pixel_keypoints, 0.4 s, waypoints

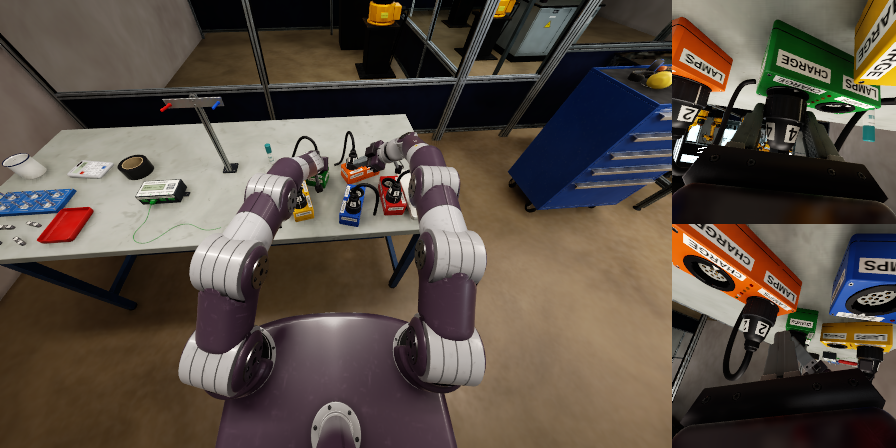R 84 -235 868, -65 4 76, -22 95 -24, 0. L -75 -246 910, 1 -27 96, -100 -1 1, 54. Camera 694, 0 -58 -82

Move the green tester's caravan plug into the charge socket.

R545395500521405501520412501 L478408498469408499493409499
